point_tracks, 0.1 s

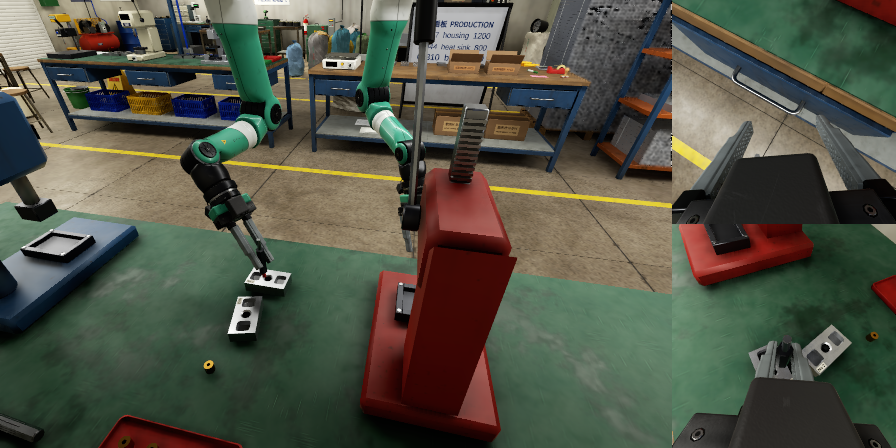R -150 74 659, 52 85 1, -67 42 -61, 17. L 235 52 863, 18 97 13, -92 21 -32, 80. Base. Camera 527, 0 -82 -57
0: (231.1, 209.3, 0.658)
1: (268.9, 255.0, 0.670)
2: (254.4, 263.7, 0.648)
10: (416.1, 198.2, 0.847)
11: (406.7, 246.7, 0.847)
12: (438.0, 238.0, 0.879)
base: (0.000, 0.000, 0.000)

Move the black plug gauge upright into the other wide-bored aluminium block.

0: (218.0, 220.5, 0.618)
1: (255.0, 271.1, 0.625)
2: (246.3, 276.4, 0.613)
10: (416.1, 198.4, 0.847)
11: (406.8, 246.9, 0.847)
12: (438.0, 238.1, 0.878)
